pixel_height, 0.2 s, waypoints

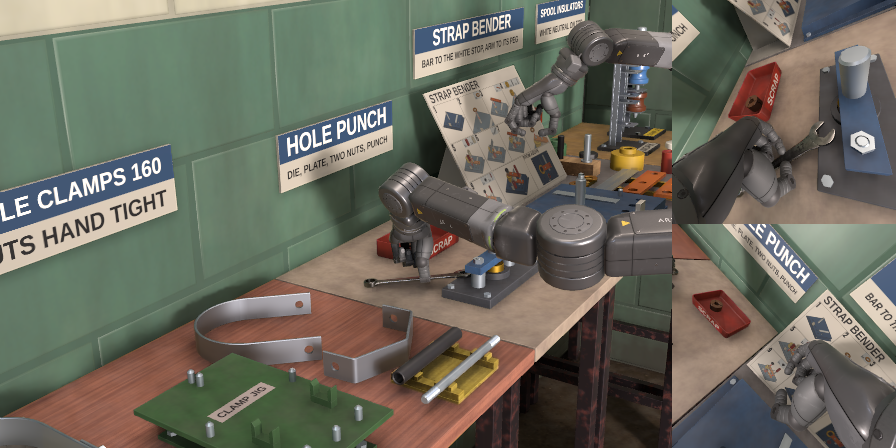R 396 412 1699, 0 100 0, -92 0 38, 13, tips 17 27 106, 17 67 108, 6 44 74, -9 40 66, -21 39 59. L 138 597 1389, 9 99 -9, -7 -9 -99, 4, tips 18 -33 106, 19 -59 108, 6 -44 67, -10 -42 60, -21 -40 54. Base. Camera 606, -1 33 95, 100 4 0

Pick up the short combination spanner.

R531137193500500500499t500500500i500500500m500500499r500500499l500500500 L424280009500500500501t500501500i500499500m500500500r500501500l500500500 B500500500
